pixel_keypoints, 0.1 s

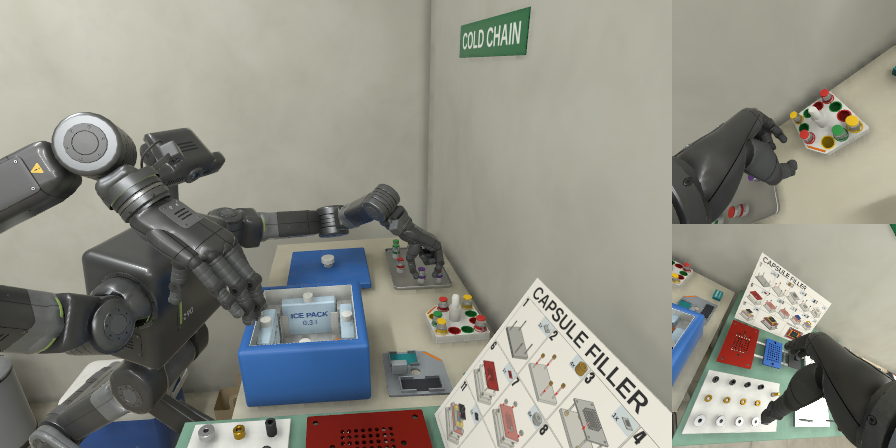R -152 96 519, 6 93 36, 96 4 -27, 96, tips 15 -12 123, 21 106 124, 4 106 125, -13 107 122, -28 104 102. L 229 127 1051, 8 93 36, -100 8 0, 18, tips 15 -24 124, 15 -70 125, 7 -44 74, -10 -40 66, -21 -39 59. Base. Camera 628, -6 -93 -36

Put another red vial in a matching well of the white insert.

R362479500t500500500 L581496547572559545589557545t500500500i500500500m500500500r500500500l500500500 B500500500
